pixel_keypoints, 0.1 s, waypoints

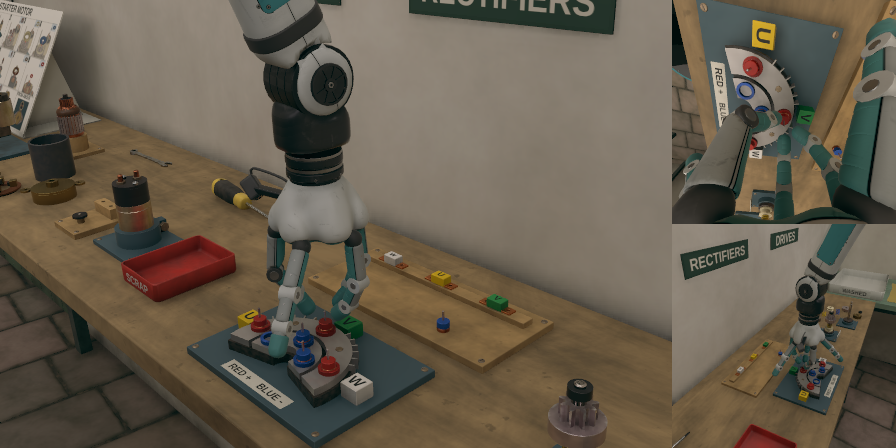R -13 87 856, 6 92 40, 100 -3 -8, 21, tips 0 -18 146, 111 -36 131, 11 15 147, -11 15 147, -111 -36 131. Camera 1309, -5 -92 -40

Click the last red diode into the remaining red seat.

R480463499467613499507612499t500500500i501500499m500500500r500500500l500500500
